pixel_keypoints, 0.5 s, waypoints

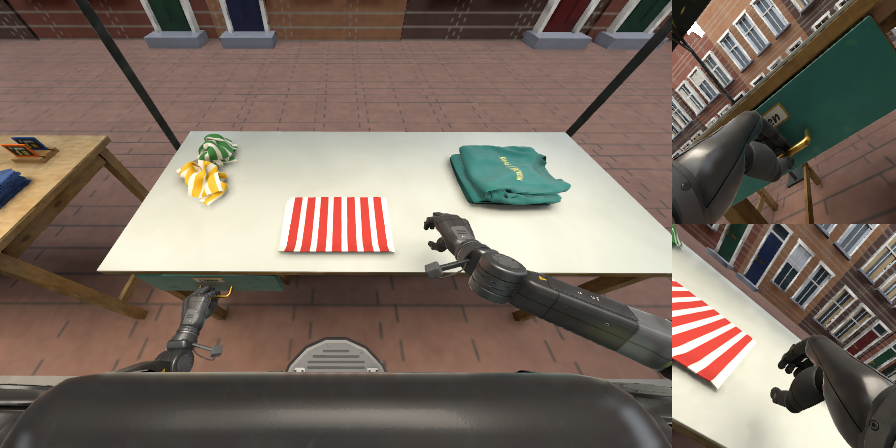R 259 30 614, -3 18 98, -8 -98 18, 30, tips 15 24 124, 21 69 125, 4 70 125, -12 70 122, -27 72 110. L -412 245 773, 0 -11 99, -1 99 11, 0, tips 15 -36 124, 20 -51 125, 3 -52 124, -13 -53 122, -28 -51 109. Base. Head 0 54. Camera 1447, 0 -58 -81

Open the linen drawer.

R617504499594531498591500500t500500500i500502500m500500500r500499500l500500500 L356640481379613483378610485t504472487i499517492m501507496r501505498l501500500 B500500500 E499500
